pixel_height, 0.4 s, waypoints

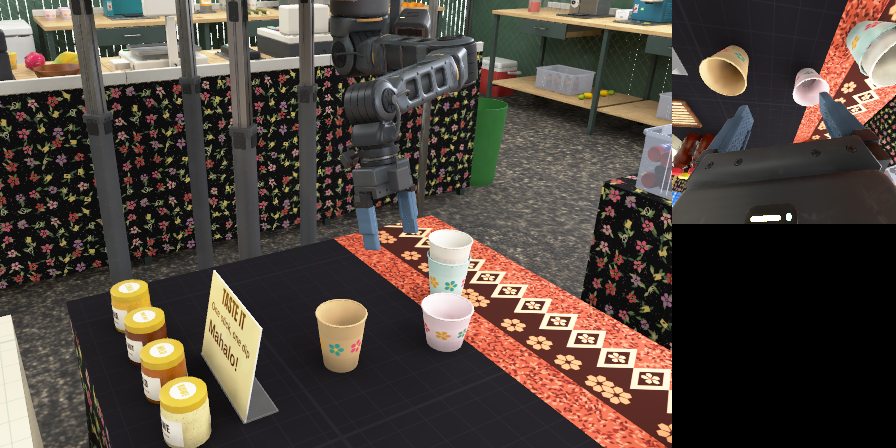R 99 452 969, 18 96 -21, 69 3 72, 94. Camera 658, 0 41 91, 100 -1 0

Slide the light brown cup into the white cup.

R343293138479519479501
